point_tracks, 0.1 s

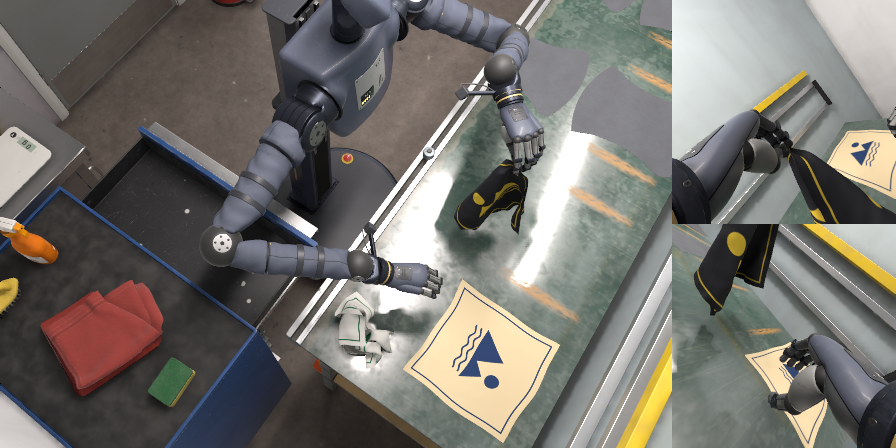R 215 146 1495, 35 37 86, 94 -8 -34, 50, tips 15 14 124, 21 79 125, 4 80 125, -12 80 121, -28 82 109. L 414 -134 1353, 17 85 49, -19 -46 87, 0, tips 14 -54 118, 23 -60 125, 4 -57 125, -12 -53 121, -27 -55 109. Base. Camera 1581, -2 -38 -92
0: (408.4, 266.1, 1.392)
1: (406.1, 281.4, 1.507)
2: (433.5, 280.1, 1.483)
3: (0.015, 0.014, 0.124)
4: (0.021, 0.079, 0.125)
5: (0.004, 0.080, 0.125)
6: (-0.012, 0.080, 0.121)
7: (-0.028, 0.082, 0.109)
10: (514.6, 115.5, 1.294)
11: (513.8, 163.1, 1.362)
12: (517.7, 166.4, 1.344)
13: (0.014, -0.054, 0.118)
14: (0.023, -0.060, 0.125)
15: (0.004, -0.057, 0.125)
16: (-0.012, -0.053, 0.121)
17: (-0.027, -0.055, 0.109)
base: (0.000, 0.000, 0.000)

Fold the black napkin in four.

0: (409.3, 266.1, 1.392)
1: (407.1, 281.7, 1.507)
2: (434.9, 280.5, 1.482)
4: (0.021, 0.080, 0.125)
10: (516.6, 111.0, 1.288)
11: (516.9, 159.5, 1.353)
12: (521.1, 162.5, 1.336)
13: (0.021, -0.077, 0.102)
14: (0.020, -0.036, 0.115)
15: (0.005, -0.046, 0.119)
